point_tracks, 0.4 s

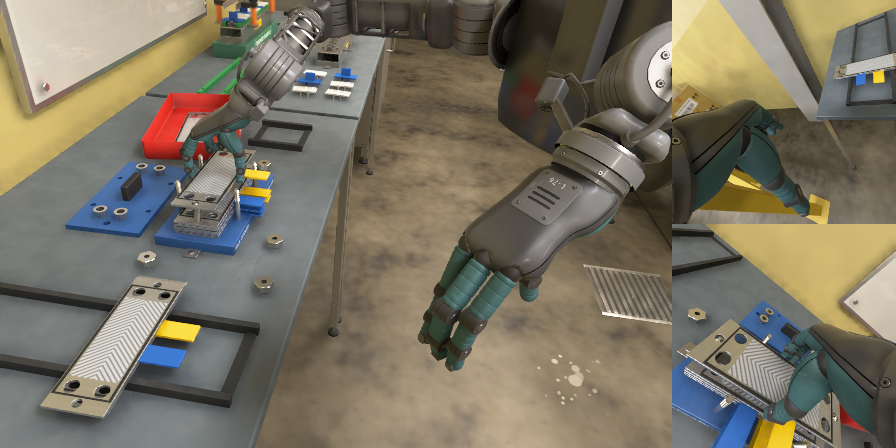R -216 -92 922, -5 81 58, -99 -13 8, 70, tips 16 4 124, 24 90 125, 6 90 125, -10 43 56. L 129 76 443, -5 83 56, 85 -26 46, 96, tips 15 12 123, 21 -106 124, 4 -106 125, -12 -107 122. Base. Camera 533, 5 -83 -56
0: (209.9, 110.2, 0.852)
1: (240.0, 175.4, 0.918)
2: (191.7, 169.4, 0.926)
3: (0.016, 0.004, 0.124)
4: (0.024, 0.090, 0.125)
5: (0.006, 0.090, 0.125)
6: (-0.010, 0.043, 0.056)
10: (518.7, 192.1, 0.376)
11: (528.0, 289.4, 0.470)
12: (432.9, 334.7, 0.416)
13: (0.015, 0.012, 0.123)
14: (0.021, -0.106, 0.124)
15: (0.004, -0.106, 0.125)
16: (-0.012, -0.107, 0.122)
base: (0.000, 0.000, 0.000)

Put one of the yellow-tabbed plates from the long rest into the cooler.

0: (210.0, 111.6, 0.853)
1: (236.2, 176.1, 0.920)
2: (195.7, 171.1, 0.926)
3: (0.017, 0.029, 0.123)
4: (0.023, 0.076, 0.125)
5: (0.006, 0.077, 0.124)
10: (518.5, 192.1, 0.376)
11: (527.9, 289.4, 0.470)
12: (432.8, 334.6, 0.416)
